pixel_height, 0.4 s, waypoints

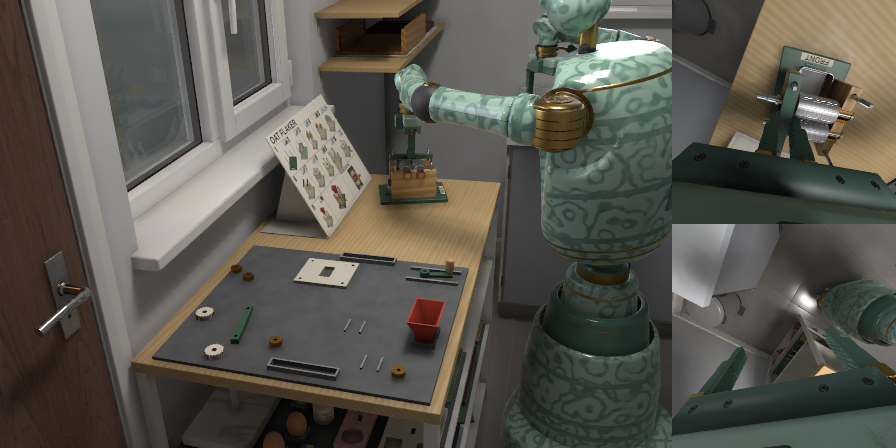R 617 563 2069, -1 100 0, 45 0 -89, 110. L 184 654 1848, 0 100 0, -1 0 -100, 15. Base. Camera 772, -2 43 90, 100 5 0

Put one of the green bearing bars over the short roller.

R542094209 L410153114500501499511 B500500500
